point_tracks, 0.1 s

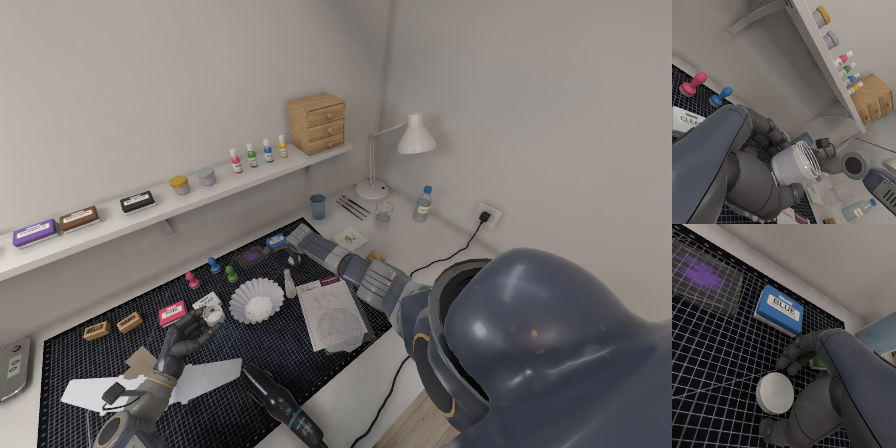R -157 127 948, 0 73 68, -39 -63 68, 58, tips 15 11 124, 24 83 125, 7 84 126, -10 41 66, -21 39 60. L -299 230 613, 79 -45 42, 61 54 -58, 33, tips 15 -23 124, 21 -71 126, 3 -71 126, -12 -60 122, -28 -62 109. Camera 765, 0 -73 -68
0: (289.1, 234.4, 0.866)
1: (296.0, 264.5, 0.921)
2: (290.3, 249.6, 0.974)
3: (0.015, 0.011, 0.124)
4: (0.024, 0.083, 0.125)
5: (0.007, 0.084, 0.126)
6: (-0.010, 0.041, 0.066)
7: (-0.021, 0.039, 0.060)
10: (158.3, 350.5, 0.562)
11: (215.6, 326.3, 0.598)
12: (208.4, 309.9, 0.628)
13: (0.015, -0.023, 0.124)
14: (0.021, -0.071, 0.126)
15: (0.003, -0.071, 0.126)
16: (-0.012, -0.060, 0.122)
17: (-0.028, -0.062, 0.109)

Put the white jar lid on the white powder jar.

0: (289.2, 235.3, 0.869)
1: (296.0, 265.2, 0.925)
2: (290.4, 250.2, 0.978)
4: (0.024, 0.084, 0.125)
7: (-0.021, 0.039, 0.059)
10: (158.3, 350.5, 0.562)
11: (214.6, 324.0, 0.602)
12: (209.3, 312.0, 0.624)
13: (0.020, -0.063, 0.108)
14: (0.020, -0.045, 0.118)
15: (0.004, -0.055, 0.121)
